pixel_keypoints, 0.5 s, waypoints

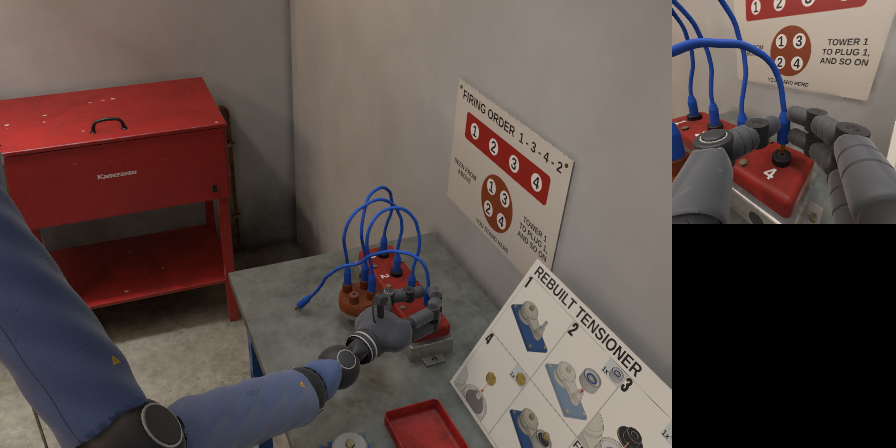R 174 144 1397, 65 -40 65, 76 34 -55, 7, tips 0 -16 176, 15 13 178, -15 15 178. Base. Camera 1865, 1 -84 -54

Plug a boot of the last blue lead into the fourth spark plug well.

R550659505582612504590618507t500514495i500490496m500489496 B500500500
